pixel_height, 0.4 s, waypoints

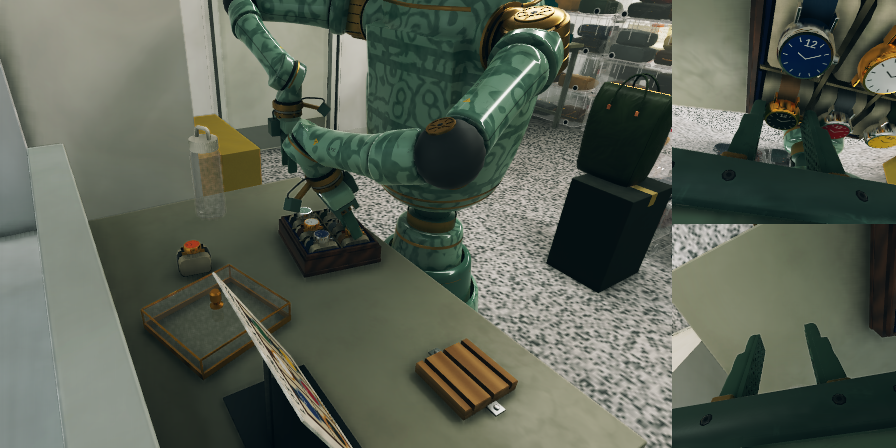R -99 425 1046, 0 100 0, 37 0 -93, 41. L 46 467 819, 41 90 17, -39 0 92, 36. Base. Camera 539, 2 49 87, 100 -3 0

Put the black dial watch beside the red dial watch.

R288163113500500499500 L350226072499500501505 B500500500
